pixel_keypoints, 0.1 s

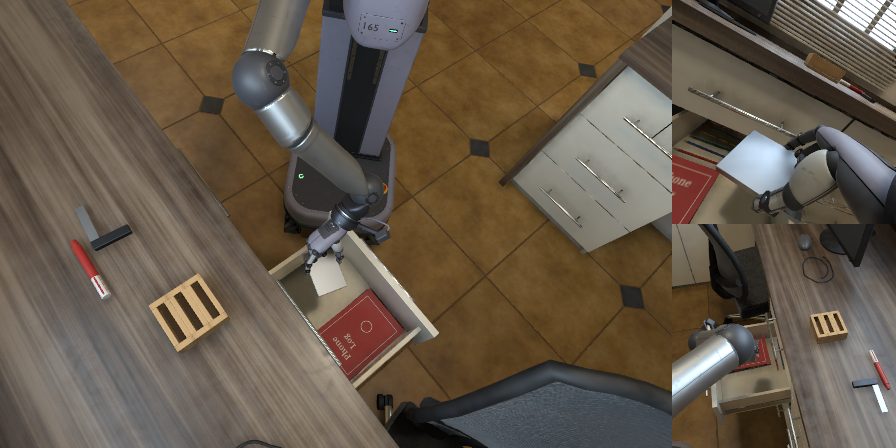R -28 93 879, -4 72 69, -90 27 -34, 44, tips 11 1 105, 12 77 106, 5 38 52, -9 36 47. Camera 1086, 11 -40 -91

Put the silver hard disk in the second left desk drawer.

R477524574489574558470582570t502533496i503466496m500500500r500500500
